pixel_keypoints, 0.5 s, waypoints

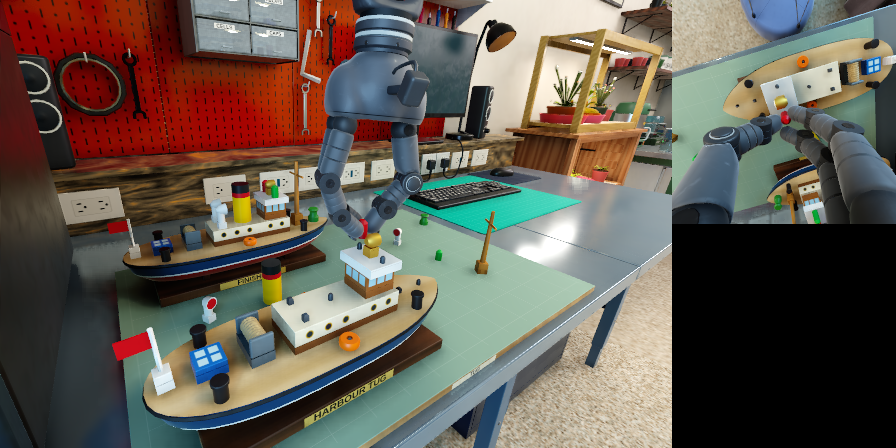R 32 -7 394, -9 95 31, -96 0 -27, 0, tips 0 -13 176, 15 14 178, -15 6 176. Camera 1174, 3 -93 -36

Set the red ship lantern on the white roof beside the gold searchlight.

R536341507529495504518495508t500504499i500494498m500500500
